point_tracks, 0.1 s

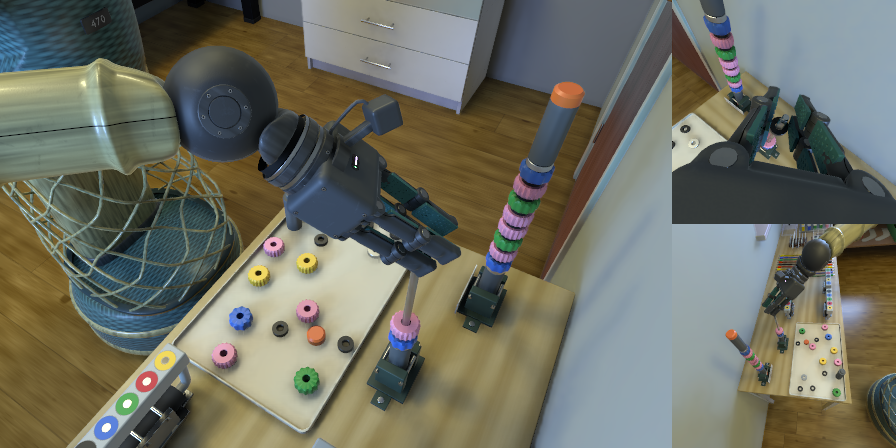R 90 17 454, 77 47 42, -10 75 -65, 24. Camera 663, -2 -66 -75
0: (331.6, 177.6, 0.404)
1: (425.7, 223.4, 0.469)
2: (427.1, 257.6, 0.440)

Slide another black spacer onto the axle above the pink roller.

0: (332.8, 220.2, 0.445)
1: (419.3, 260.2, 0.507)
2: (420.0, 286.2, 0.484)
